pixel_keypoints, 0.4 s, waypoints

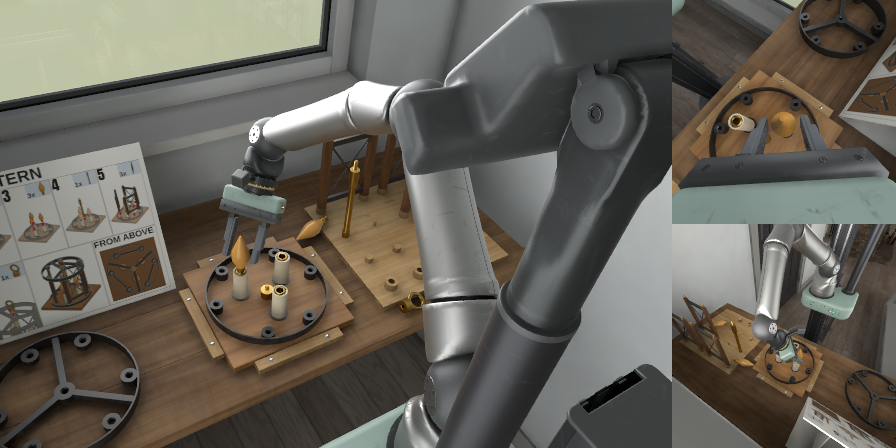R -180 55 1153, -26 96 12, -95 -27 16, 45. Camera 1719, 10 -74 -67

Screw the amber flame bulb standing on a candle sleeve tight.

R403455469422542509387544490
